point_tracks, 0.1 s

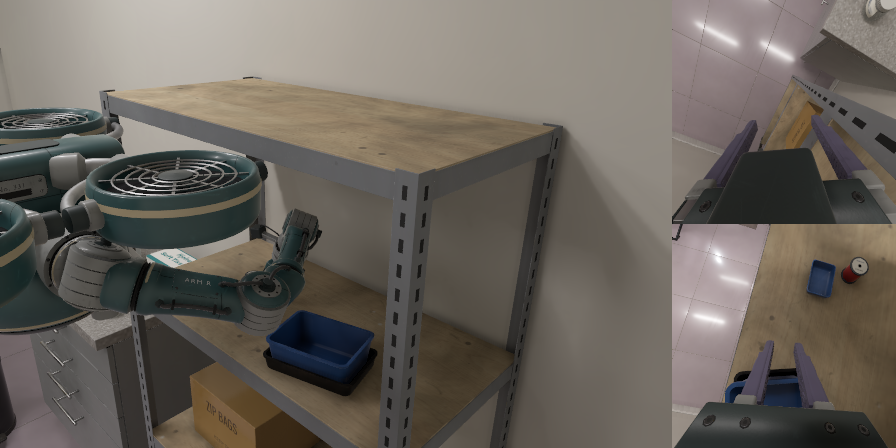R -145 168 1169, -34 71 61, 58 -35 73, 29. L -554 166 1336, -2 93 38, 21 -36 91, 80. Camera 699, 2 -93 -37
0: (283.5, 264.0, 1.096)
1: (260.0, 306.5, 1.151)
2: (275.3, 296.1, 1.187)
10: (103.1, 246.1, 1.291)
11: (121.5, 281.1, 1.381)
12: (97.6, 300.5, 1.291)

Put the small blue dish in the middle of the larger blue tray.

0: (267.6, 257.2, 1.137)
1: (247.3, 298.1, 1.196)
2: (263.0, 288.2, 1.231)
10: (103.1, 246.0, 1.291)
11: (121.6, 281.1, 1.381)
12: (97.6, 300.4, 1.291)
